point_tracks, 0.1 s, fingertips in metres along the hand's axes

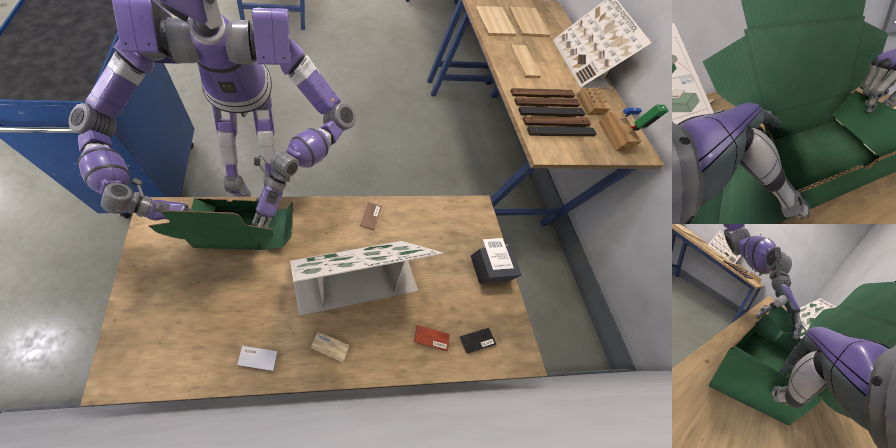R -488 -9 1038, 26 44 86, 96 -7 -26, 10, tips 15 27 124, 16 60 124, 6 44 67, -10 42 59. L -284 -27 1072, -53 42 73, 1 -86 51, 96, tips 15 19 119, 21 -110 122, 7 -115 121, -14 -110 121. Base. Camera 1039, 8 -44 -89
0: (165.6, 202.5, 0.935)
1: (187.9, 220.6, 1.042)
2: (195.3, 219.9, 1.034)
3 thumb: (0.015, 0.027, 0.124)
4 index: (0.016, 0.060, 0.124)
5 middle: (0.006, 0.044, 0.067)
6 ring: (-0.010, 0.042, 0.059)
10: (266.9, 198.9, 0.984)
11: (256.6, 201.6, 1.102)
12: (251.7, 229.7, 1.043)
13 thumb: (0.015, 0.019, 0.119)
14 index: (0.021, -0.110, 0.122)
15 middle: (0.007, -0.115, 0.121)
16 ring: (-0.014, -0.110, 0.121)
base: (0.000, 0.000, 0.000)

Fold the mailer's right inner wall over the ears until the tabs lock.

0: (171.4, 203.5, 0.937)
1: (187.4, 221.1, 1.046)
2: (196.1, 221.1, 1.042)
3 thumb: (0.015, 0.026, 0.123)
4 index: (0.016, 0.062, 0.125)
5 middle: (0.006, 0.044, 0.068)
6 ring: (-0.010, 0.041, 0.061)
10: (267.0, 199.6, 0.987)
11: (256.6, 201.8, 1.104)
12: (251.8, 230.0, 1.046)
13 thumb: (0.015, 0.020, 0.119)
15 middle: (0.004, -0.112, 0.121)
16 ring: (-0.012, -0.108, 0.122)
